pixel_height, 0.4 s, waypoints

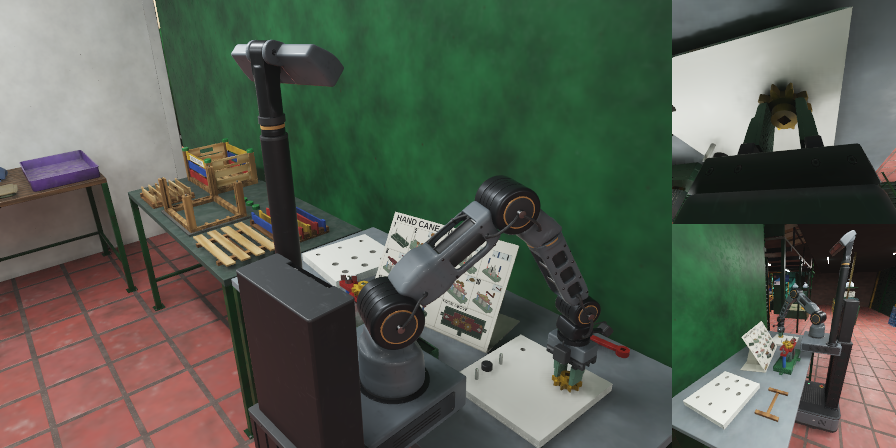R 492 869 1008, -1 100 0, 55 0 -84, 29. Base. Camera 918, -3 40 92, 100 7 0

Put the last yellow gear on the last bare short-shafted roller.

R564365069501501499487 B500500500
